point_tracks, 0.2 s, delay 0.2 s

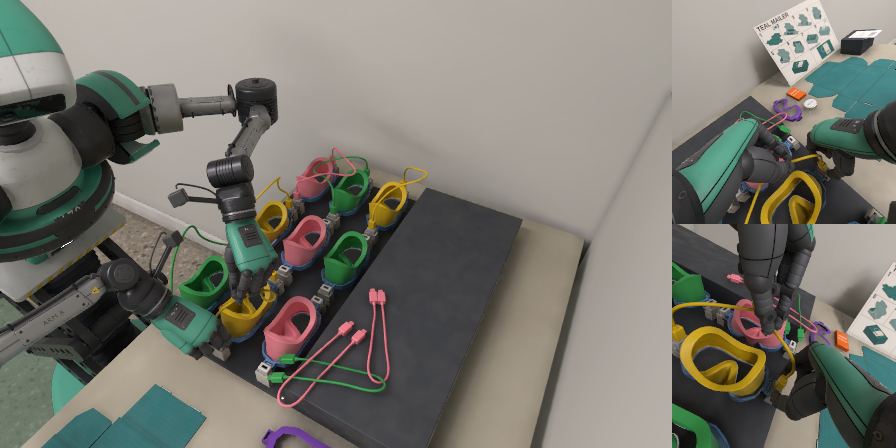R -224 215 858, 13 57 81, 87 32 -37, 11, tips 17 29 124, 15 67 126, 6 44 66, -10 43 58, -22 41 53. L -175 128 825, -24 83 51, -62 -53 58, 0, tips 15 -39 126, 17 -54 126, 6 -44 67, -10 -42 59, -22 -41 54. Base. Camera 740, 0 -74 -67
0: (190.2, 311.3, 0.761)
1: (208.7, 334.2, 0.864)
2: (221.8, 341.2, 0.852)
3: (0.017, 0.029, 0.124)
4: (0.015, 0.067, 0.126)
5: (0.006, 0.044, 0.066)
6: (-0.010, 0.043, 0.058)
7: (-0.022, 0.041, 0.053)
10: (246.8, 240.2, 0.765)
11: (234.8, 290.8, 0.831)
12: (240.4, 297.7, 0.819)
13: (0.015, -0.039, 0.126)
14: (0.017, -0.054, 0.126)
15: (0.006, -0.044, 0.067)
16: (-0.010, -0.042, 0.059)
17: (-0.022, -0.041, 0.054)
base: (0.000, 0.000, 0.000)

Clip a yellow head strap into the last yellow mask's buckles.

0: (194.3, 299.3, 0.751)
1: (208.6, 327.7, 0.851)
2: (222.3, 335.4, 0.838)
3: (0.016, 0.026, 0.125)
4: (0.015, 0.066, 0.126)
5: (0.006, 0.043, 0.073)
6: (-0.009, 0.039, 0.064)
7: (-0.021, 0.039, 0.058)
10: (246.9, 240.1, 0.765)
11: (234.9, 290.8, 0.831)
12: (240.4, 297.6, 0.820)
13: (0.016, -0.049, 0.123)
14: (0.018, -0.045, 0.123)
16: (-0.010, -0.041, 0.060)
17: (-0.021, -0.040, 0.054)
